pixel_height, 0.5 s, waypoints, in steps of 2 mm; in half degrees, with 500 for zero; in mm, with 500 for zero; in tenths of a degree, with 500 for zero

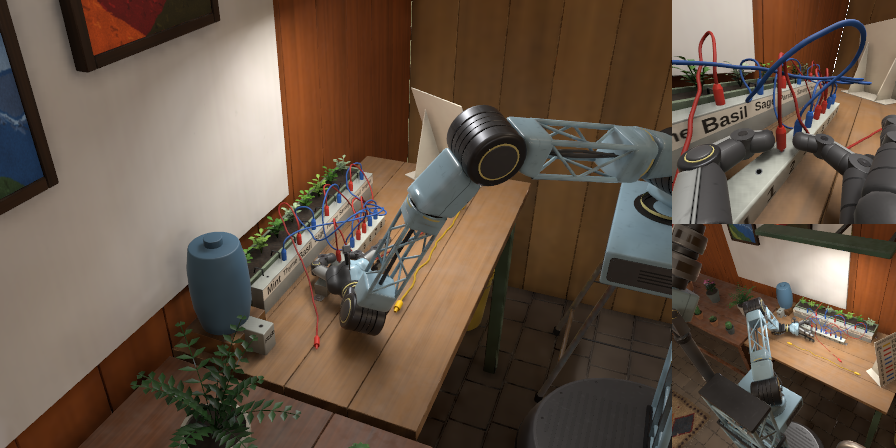R -22 899 1353, -18 8 98, 98 -1 18, 21, tips 0 -23 158, 30 123 158, 0 21 160, -30 118 163. Base. Camera 1750, -2 51 86, 100 3 0

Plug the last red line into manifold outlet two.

R339252429493500499499t500500500i500501499m500500500r500506494 B500500500
